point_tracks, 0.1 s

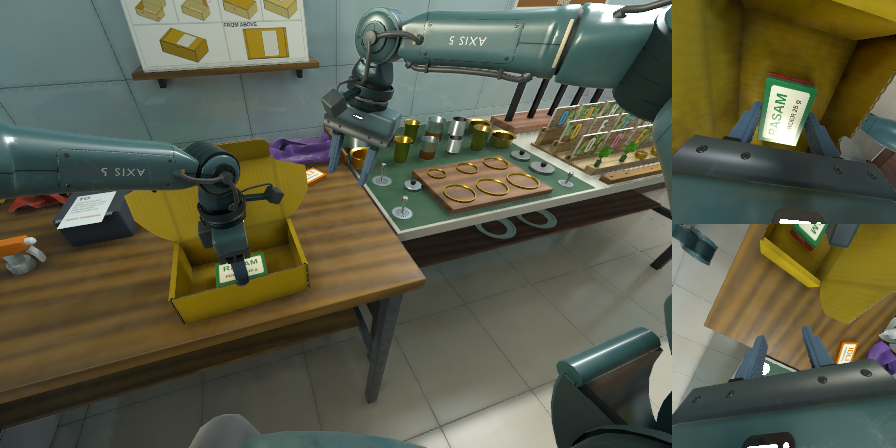R 22 -94 512, -20 74 64, -88 -42 21, 50. L -176 81 532, -1 76 65, 34 61 -72, 59. Base. Camera 438, 0 -77 -64
0: (365.1, 103.3, 0.435)
1: (364.7, 178.2, 0.505)
2: (330.1, 163.5, 0.519)
10: (225.2, 216.4, 0.454)
11: (243.2, 282.6, 0.503)
12: (238.6, 252.0, 0.560)
base: (0.000, 0.000, 0.000)

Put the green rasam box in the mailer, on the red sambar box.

0: (365.1, 103.3, 0.435)
1: (364.7, 178.3, 0.505)
2: (330.0, 163.5, 0.519)
10: (225.4, 217.4, 0.456)
11: (243.9, 286.3, 0.500)
12: (238.4, 250.2, 0.567)
